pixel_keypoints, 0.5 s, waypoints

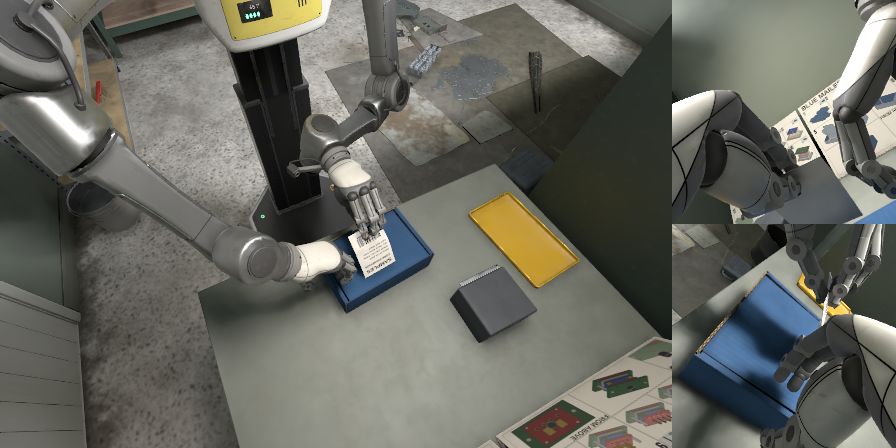R -25 111 692, 8 59 80, 89 -41 21, 45, tips 14 20 134, 25 82 135, 7 81 135, -11 82 131. L 62 14 672, 38 89 26, -32 -14 94, 0, tips 17 -44 133, 25 -55 135, 7 -57 134, -11 -56 131. Base. Camera 766, -3 -51 -86

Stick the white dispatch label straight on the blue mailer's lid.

R480532500475588501500569499t499500500i500500500m500499500 L510431508528512507533514507t497490496i499507498m500504498r500500500
